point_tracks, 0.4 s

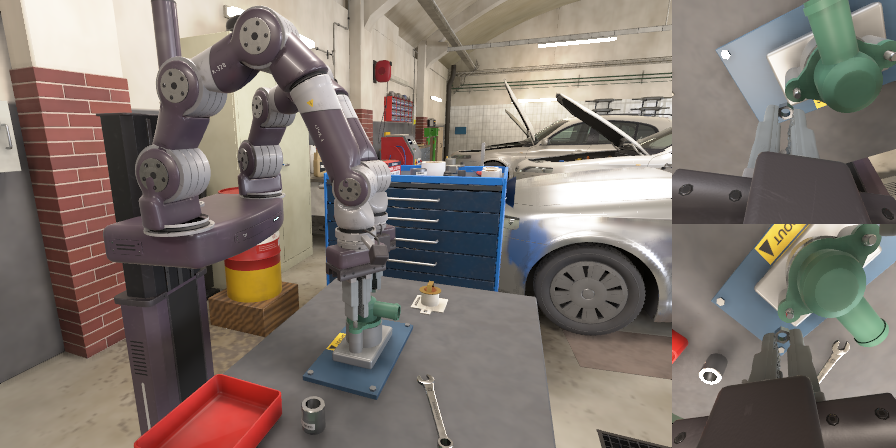R 37 155 698, 2 97 24, 85 -14 50, 12. L 73 126 819, 2 97 22, -85 14 -51, 12. Base. Camera 433, -2 -97 -23
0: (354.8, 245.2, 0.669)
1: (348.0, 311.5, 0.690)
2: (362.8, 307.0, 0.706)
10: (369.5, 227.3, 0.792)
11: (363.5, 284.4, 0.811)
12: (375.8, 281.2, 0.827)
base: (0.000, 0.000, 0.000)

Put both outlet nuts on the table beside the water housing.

0: (345.3, 268.8, 0.635)
1: (341.2, 336.8, 0.659)
2: (351.1, 333.5, 0.669)
10: (376.5, 234.4, 0.838)
11: (372.9, 287.6, 0.861)
12: (380.1, 285.6, 0.871)
